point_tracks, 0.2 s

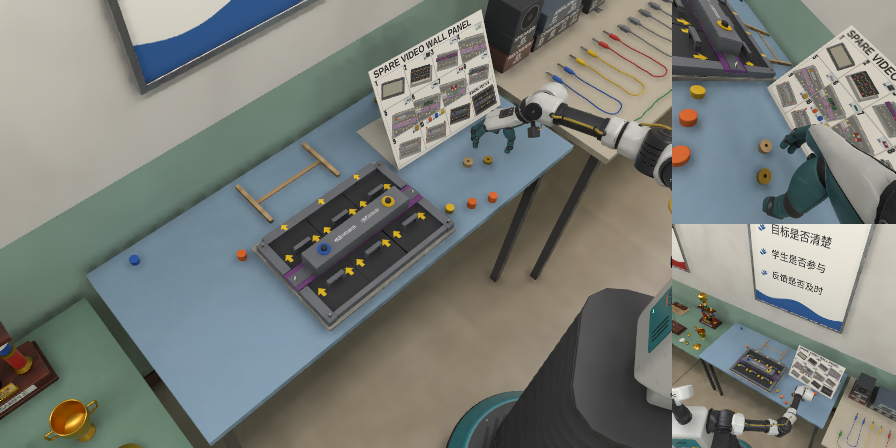R 437 -219 1721, 1 57 82, -95 -25 19, 72, tips 15 3 124, 24 90 126, 7 90 125, -10 40 66, -21 39 59. Base. Camera 1367, -1 -57 -82
0: (500.1, 114.1, 1.623)
1: (507.4, 148.5, 1.713)
2: (474.7, 141.0, 1.730)
3: (0.015, 0.003, 0.124)
4: (0.024, 0.090, 0.126)
5: (0.007, 0.090, 0.125)
6: (-0.010, 0.040, 0.066)
7: (-0.021, 0.039, 0.059)
base: (0.000, 0.000, 0.000)

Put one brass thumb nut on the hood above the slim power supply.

0: (498.6, 119.5, 1.638)
1: (502.5, 152.7, 1.729)
2: (477.0, 146.6, 1.743)
3: (0.015, 0.015, 0.124)
4: (0.024, 0.079, 0.126)
5: (0.007, 0.078, 0.125)
